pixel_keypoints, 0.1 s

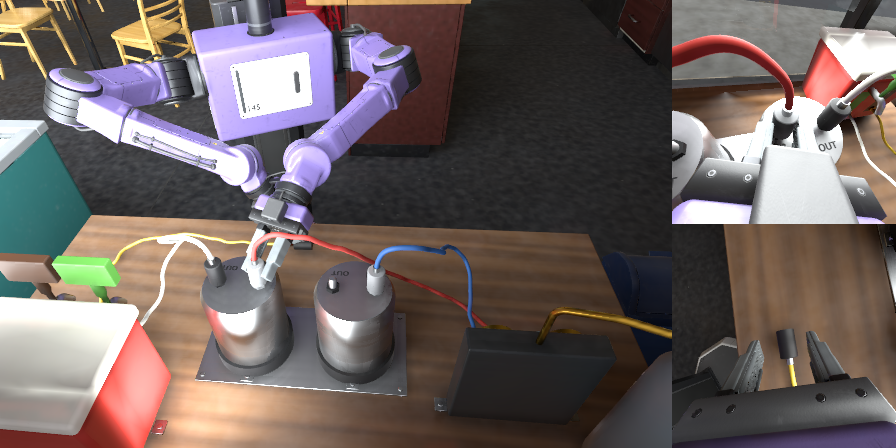R -90 9 1038, 54 64 55, -8 69 -72, 56. L -130 76 742, -37 89 -26, -90 -27 34, 28. Base. Camera 1543, -4 -73 -69

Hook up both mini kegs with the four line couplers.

R430454500463489500459522500 L451483514415571516434581521 B500500500
